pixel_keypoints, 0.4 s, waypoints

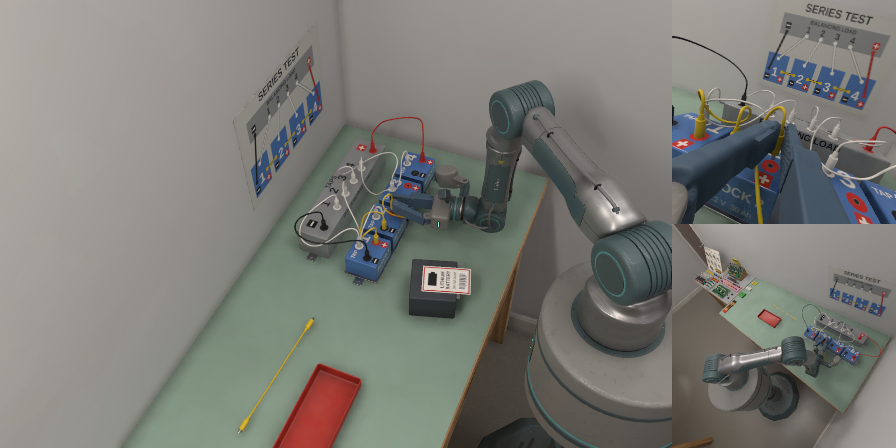R 150 -61 1833, -97 -14 21, 24 -74 63, 7. Camera 1447, -7 -66 -75

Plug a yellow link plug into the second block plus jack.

R603478505557473506558465503
